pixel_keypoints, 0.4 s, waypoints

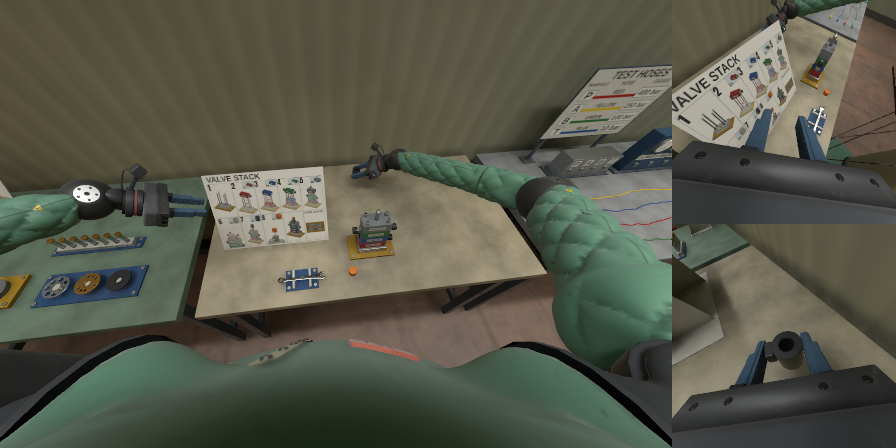R 89 -242 1042, -82 12 57, 26 -80 55, 46. L -377 -47 623, 73 3 68, 44 74 -51, 34. Base. Head 1 55. Camera 809, 0 -56 -83

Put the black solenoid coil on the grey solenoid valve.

R552393347523414353525402350 L308468499366484499363463499 B500500500
